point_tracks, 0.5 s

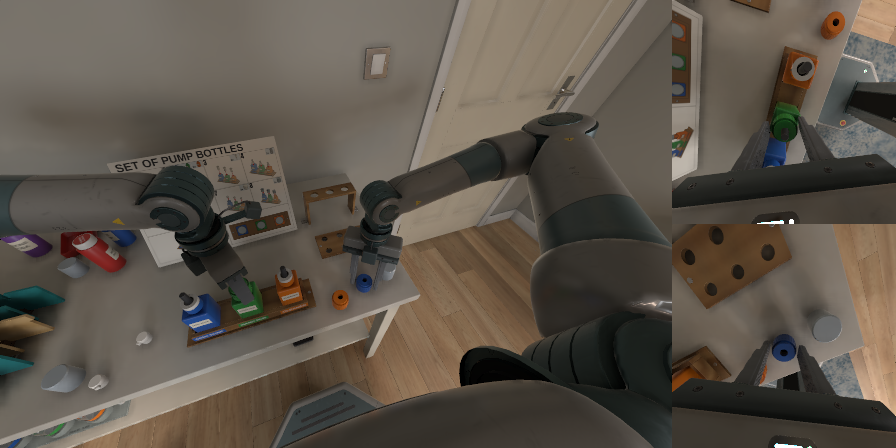R 77 156 610, -5 77 64, 96 22 -19, 51. L -211 141 493, 0 67 74, 67 55 -50, 53. Base. Camera 1382, 1 -67 -74
0: (369.9, 249.8, 0.533)
1: (350.7, 276.7, 0.617)
2: (376.3, 283.7, 0.603)
10: (218.5, 256.3, 0.405)
11: (247.2, 298.8, 0.475)
12: (231.9, 276.1, 0.511)
base: (0.000, 0.000, 0.000)

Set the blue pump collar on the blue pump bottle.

0: (370.0, 249.5, 0.533)
1: (353.2, 277.1, 0.615)
2: (373.9, 282.8, 0.604)
10: (214.3, 251.2, 0.392)
11: (244.4, 295.6, 0.462)
12: (229.2, 272.5, 0.499)
